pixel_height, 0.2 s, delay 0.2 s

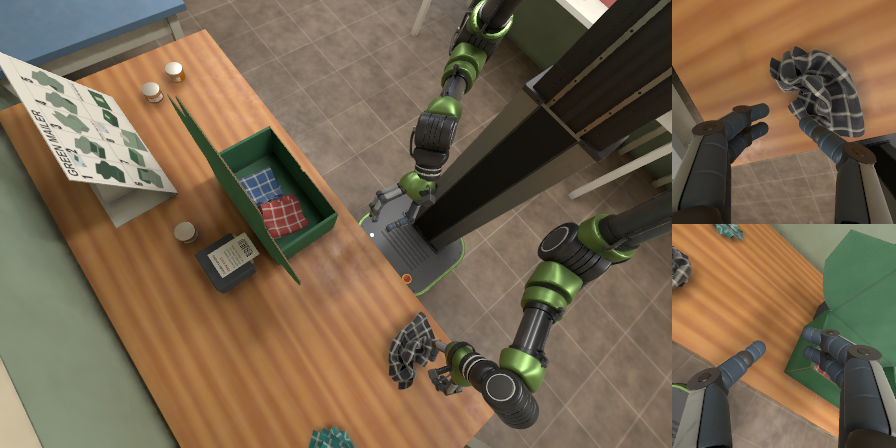R 204 711 257, -59 59 -55, -80 -51 31, 40, tips 0 -29 145, 12 28 146, -12 28 146. L 352 820 -91, -8 98 -19, -19 18 97, 33, tips 0 26 146, 12 -25 147, -12 -25 147. Base. Camera 934, 11 94 32, 99 -12 0

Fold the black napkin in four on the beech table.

R390226211478517480499t500501500i500500500m500500500 L434367099513472498501t500500500i500500500m500500500 B500500500
